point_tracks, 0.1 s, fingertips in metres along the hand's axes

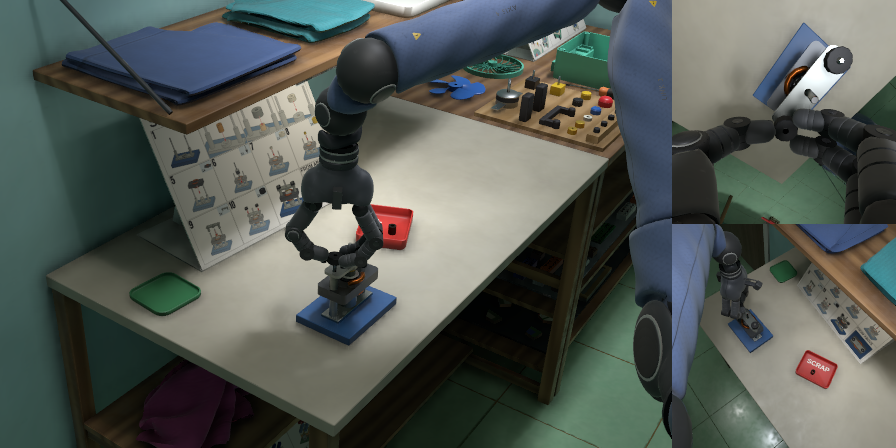R -3 59 1429, -4 86 50, 100 4 1, 15, tips 0 -20 158, 15 18 160, -15 17 160. Base. Camera 904, 3 -86 -50
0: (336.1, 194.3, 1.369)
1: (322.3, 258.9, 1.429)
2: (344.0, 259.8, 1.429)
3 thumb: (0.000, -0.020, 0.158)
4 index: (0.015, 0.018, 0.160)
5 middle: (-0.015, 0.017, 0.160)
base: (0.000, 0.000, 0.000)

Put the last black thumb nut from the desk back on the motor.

0: (335.9, 195.3, 1.370)
1: (326.7, 260.0, 1.430)
2: (339.2, 260.5, 1.430)
3 thumb: (0.000, -0.017, 0.157)
4 index: (0.015, 0.013, 0.158)
5 middle: (-0.015, 0.012, 0.158)
